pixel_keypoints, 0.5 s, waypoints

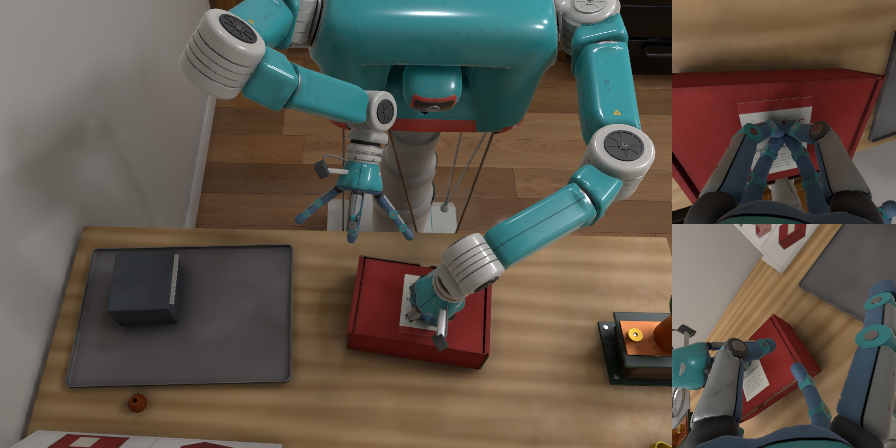R 29 18 1056, -13 98 12, 11 -11 99, 28, tips 0 -21 123, 96 0 108, 0 21 123, -96 0 108. L 149 153 1059, -22 45 87, -80 43 -43, 4, tips 0 10 123, 7 0 122, 0 -8 122, -10 0 123. Base. Camera 1899, 0 -51 -86

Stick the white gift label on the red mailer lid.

R505409494494516489498509500t500494500i499500501m500506500r500500500 L609597509575640505591624511t500500500i516500506m500485506r500500500 B500500500
